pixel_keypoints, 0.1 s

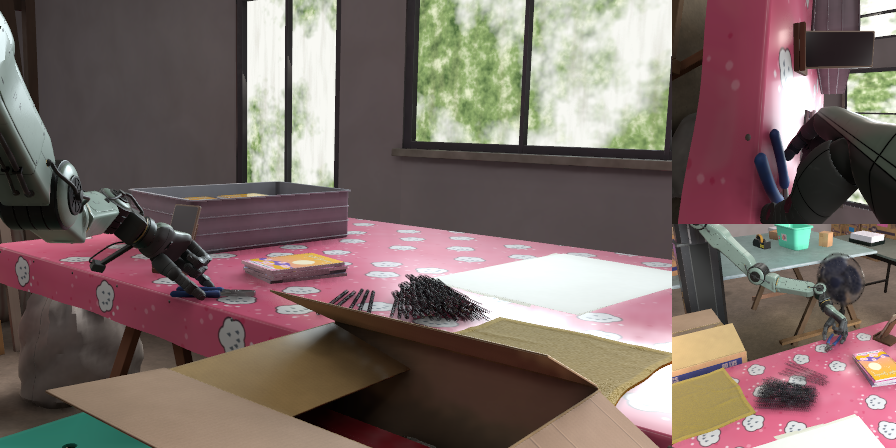R -276 133 1529, 71 70 5, 6 -14 99, 42, tips 18 13 149, 19 97 150, 8 52 90, -13 48 80. Camera 363, 2 -99 -14

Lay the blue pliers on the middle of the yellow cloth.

R325535500364598505369591495t501512500i500489500m500500500r500499500
